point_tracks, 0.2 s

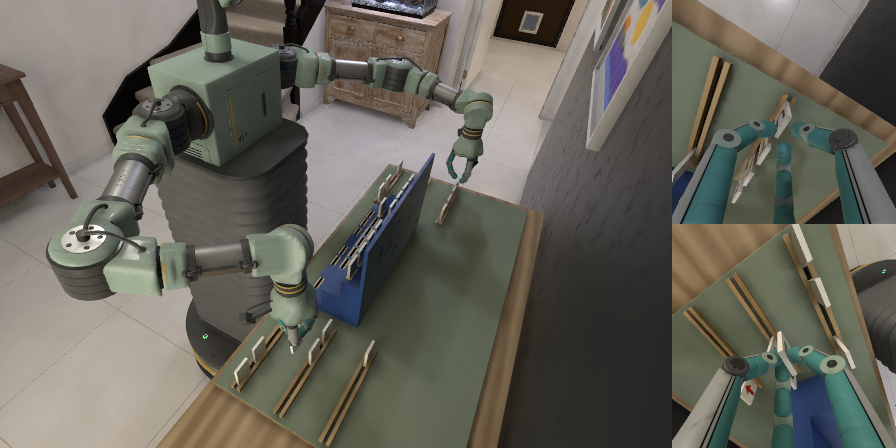R -80 223 777, 0 76 65, -3 -65 76, 2, tips 0 -8 146, 11 7 147, -6 2 145. L 417 -159 1274, 0 76 65, 86 -33 40, 20, tips 0 18 147, 16 -9 147, -15 -9 146. Base. Camera 804, 4 -74 -67
0: (291.4, 295.0, 0.699)
1: (295.6, 337.2, 0.769)
2: (296.2, 327.9, 0.785)
3: (0.000, -0.008, 0.146)
4: (0.011, 0.007, 0.147)
5: (-0.006, 0.002, 0.145)
10: (468.2, 143.0, 1.196)
11: (464.3, 173.6, 1.282)
12: (455.6, 177.0, 1.266)
13: (0.000, 0.018, 0.147)
14: (0.016, -0.009, 0.147)
15: (-0.015, -0.009, 0.146)
base: (0.000, 0.000, 0.000)

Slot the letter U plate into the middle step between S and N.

0: (295.6, 262.4, 0.742)
1: (299.3, 304.8, 0.812)
2: (299.7, 297.2, 0.827)
3: (0.000, 0.003, 0.139)
4: (-0.007, -0.006, 0.135)
5: (0.009, -0.002, 0.137)
10: (468.3, 143.0, 1.197)
11: (464.4, 173.6, 1.282)
12: (455.6, 177.0, 1.266)
